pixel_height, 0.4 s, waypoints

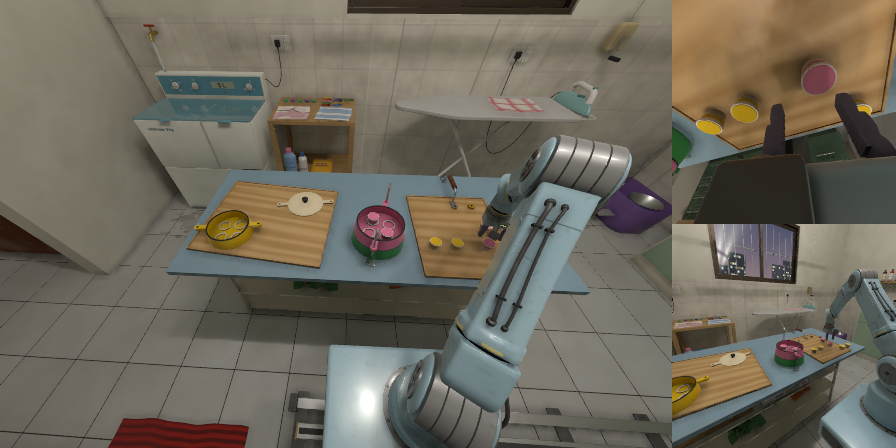R 507 593 497, 0 100 -1, 96 0 -28, 51. Base. Camera 675, 0 74 67, 100 0 0

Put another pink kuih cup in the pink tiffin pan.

R485235066500506499500 B500500500
